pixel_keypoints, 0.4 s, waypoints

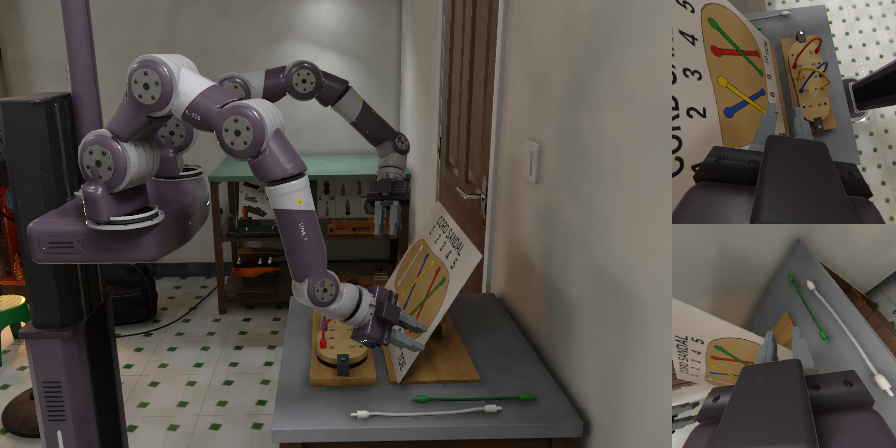R 143 202 1084, 79 45 43, -23 85 -47, 24. L 114 19 1400, -12 92 -37, -95 0 31, 24. Base. Camera 1433, -1 -96 -27

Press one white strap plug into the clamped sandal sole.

R544628509604663480590694497 L552441500539511500557511500 B500500500
